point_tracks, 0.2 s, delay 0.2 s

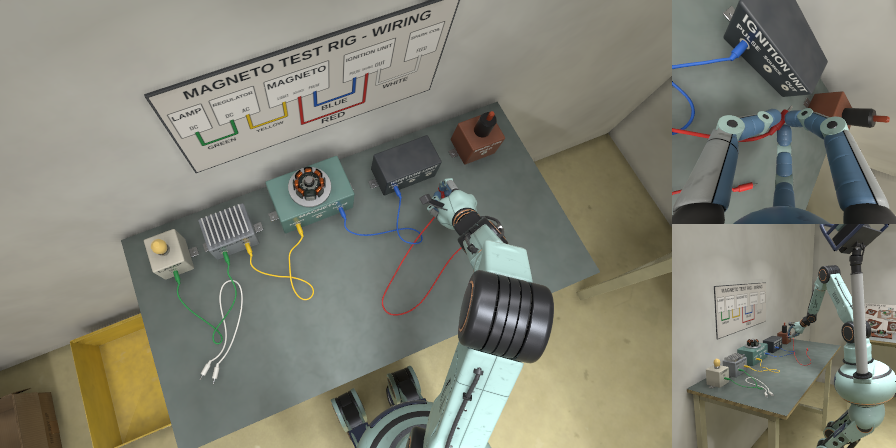R 266 -79 1149, -11 -45 88, 81 -56 -19, 8, tips 0 -13 146, 8 5 144, -12 7 146. Base. Camera 2003, 1 -32 -95
0: (458.8, 212.3, 1.043)
1: (437.2, 194.6, 1.152)
2: (446.8, 188.2, 1.147)
3: (0.000, -0.013, 0.146)
4: (0.008, 0.005, 0.144)
5: (-0.012, 0.007, 0.146)
base: (0.000, 0.000, 0.000)

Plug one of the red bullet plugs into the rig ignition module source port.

0: (458.4, 197.4, 1.048)
1: (431.4, 183.8, 1.155)
2: (437.1, 177.9, 1.153)
3: (0.000, -0.011, 0.145)
4: (0.009, 0.005, 0.144)
5: (-0.010, 0.004, 0.145)
